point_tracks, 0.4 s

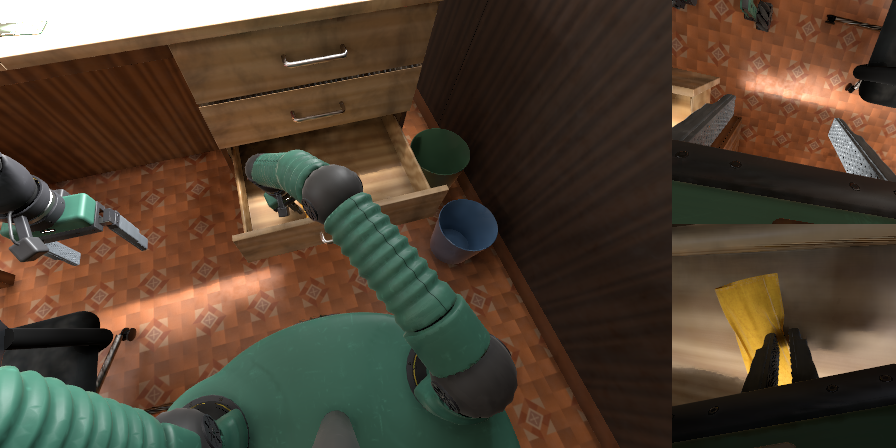R -104 -51 966, 27 29 92, -85 52 8, 14. L -425 48 579, 0 45 89, -97 22 -11, 110. Base. Head -14 63. Camera 1313, 0 -45 -89
0: (285.3, 191.8, 0.856)
1: (306.1, 203.7, 0.964)
2: (296.9, 209.6, 0.967)
10: (54.5, 218.9, 0.472)
11: (69.1, 257.2, 0.572)
12: (142.7, 241.0, 0.586)
base: (0.000, 0.000, 0.000)
head: (-0.252, 1.099)

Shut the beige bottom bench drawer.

0: (282.8, 189.0, 0.839)
1: (304.2, 201.5, 0.948)
2: (294.8, 207.5, 0.950)
10: (54.5, 219.0, 0.472)
11: (69.1, 257.2, 0.572)
12: (142.7, 241.0, 0.586)
head: (-0.254, 1.099)
